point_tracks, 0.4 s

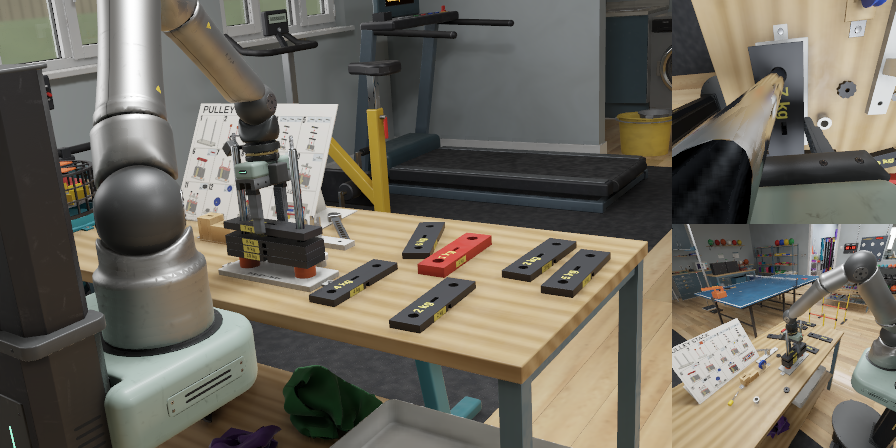R -122 -2 1488, 11 97 19, 60 -22 77, 55. Base. Camera 1294, -9 -95 -28
0: (261.9, 158.8, 1.465)
1: (256.8, 226.6, 1.459)
2: (283.2, 217.8, 1.517)
base: (0.000, 0.000, 0.000)

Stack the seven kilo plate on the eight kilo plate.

0: (262.2, 162.1, 1.466)
1: (259.1, 229.2, 1.465)
2: (281.8, 221.4, 1.514)
